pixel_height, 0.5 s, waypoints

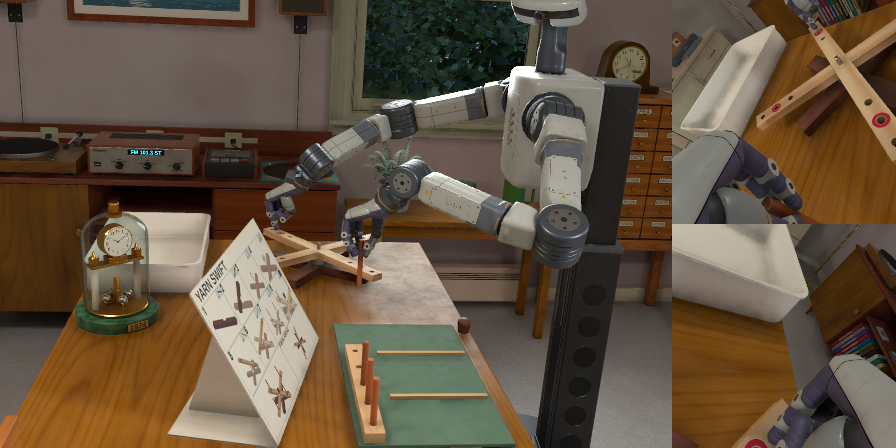R -128 673 2071, 0 100 0, -88 0 47, 0, tips 21 44 81, 17 48 124, 7 44 75, -10 40 66, -23 38 60. L 86 591 1671, -7 100 1, 78 6 -63, 2, tips 15 -38 125, 22 -55 126, 4 -55 125, -12 -49 122, -28 -51 109. Base. Camera 747, 1 30 95, 100 -5 0

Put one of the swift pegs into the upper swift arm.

R277225074t500500500i500500500m500500500r500500500l500500501 L362232158500535500498t501489496i499507497m500503499r500499500l500500500 B500500500
